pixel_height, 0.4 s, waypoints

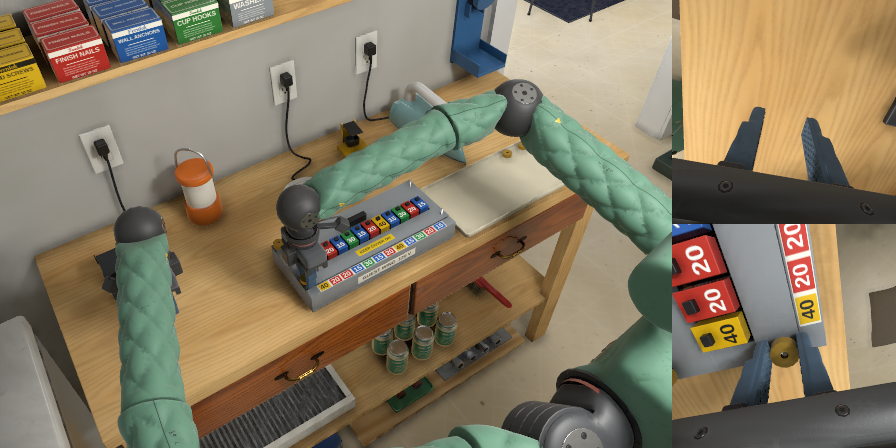R -95 992 804, 0 100 0, 53 0 -85, 25. L -369 953 715, 0 100 0, -54 0 84, 36. Base. Camera 1066, -2 72 70, 100 3 0

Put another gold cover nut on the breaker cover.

R306276074500500500515 L167301114500500500500 B500500500
